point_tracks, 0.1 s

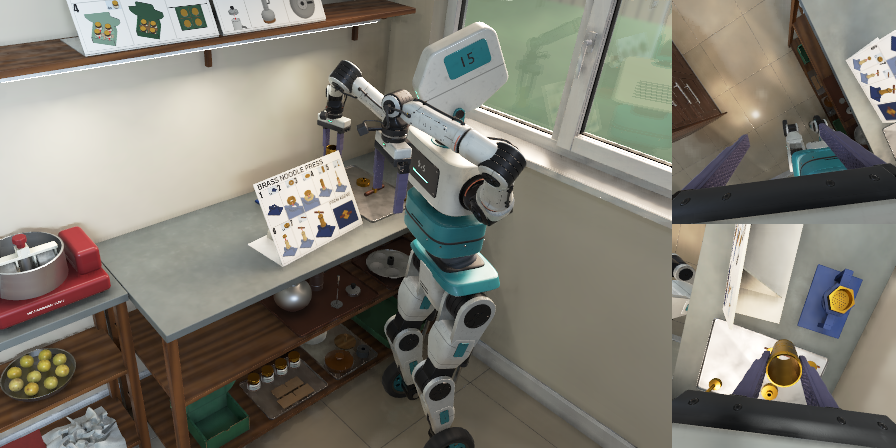R -14 -274 2381, -4 85 52, -79 -35 50, 51. L 138 -76 1602, -5 85 53, -33 -51 80, 128. Base. Camera 1222, 5 -85 -52
0: (332.7, 126.1, 2.319)
1: (338.5, 156.9, 2.364)
2: (324.4, 151.7, 2.399)
10: (390.8, 154.1, 1.539)
11: (376.0, 182.2, 1.661)
12: (397.8, 208.4, 1.543)
base: (0.000, 0.000, 0.000)

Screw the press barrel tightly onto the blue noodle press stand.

0: (318.9, 124.4, 2.315)
1: (325.1, 154.1, 2.369)
2: (310.8, 151.3, 2.386)
10: (390.7, 154.0, 1.539)
11: (375.8, 182.2, 1.661)
12: (397.7, 208.3, 1.543)
